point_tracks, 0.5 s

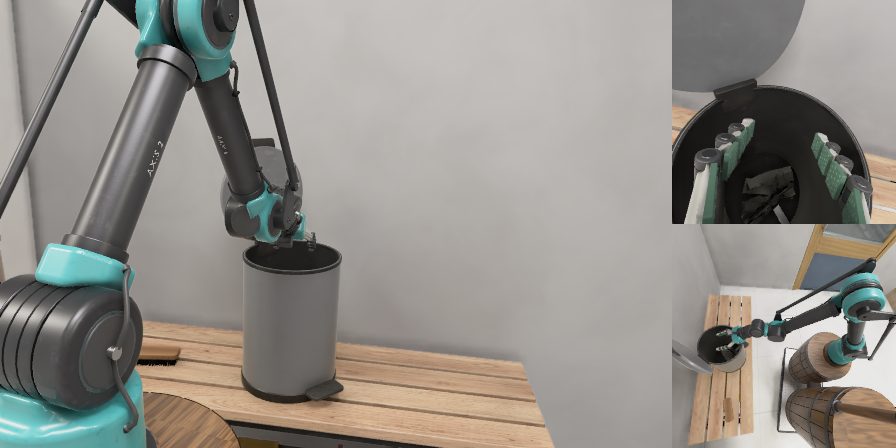R -106 49 1357, 4 34 94, 100 7 -7, 75. Camera 782, 5 -96 -26
0: (286.5, 226.7, 1.244)
1: (273.8, 241.5, 1.360)
2: (311.4, 244.3, 1.353)

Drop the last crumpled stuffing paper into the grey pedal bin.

0: (284.1, 194.8, 1.180)
1: (262.3, 212.7, 1.298)
2: (319.1, 216.7, 1.288)
